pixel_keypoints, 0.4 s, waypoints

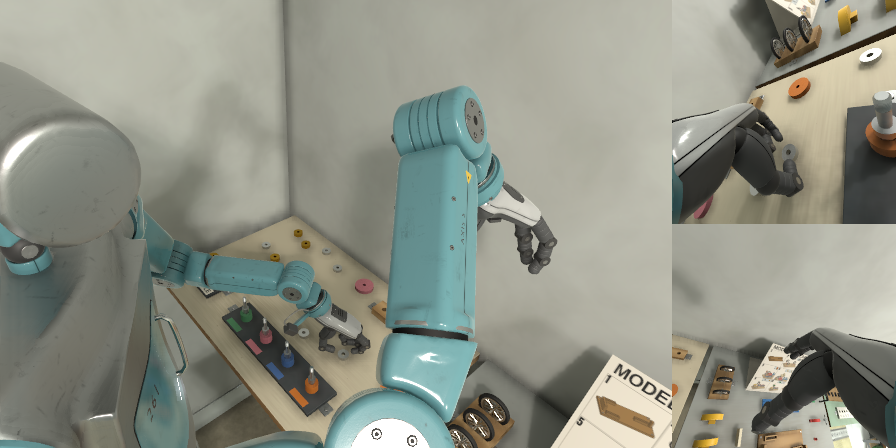R 189 51 580, -3 81 59, 98 -10 19, 96, tips 15 -12 123, 21 106 124, 4 106 125. L 15 294 1061, -3 81 58, -100 -6 4, 20, tips 16 -22 106, 17 -71 107, 6 -43 74. Base. Camera 1670, 3 -81 -59

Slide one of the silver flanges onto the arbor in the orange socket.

R674435500 L508644510495696510515698509t500500500i500500500m501500500 B500500500
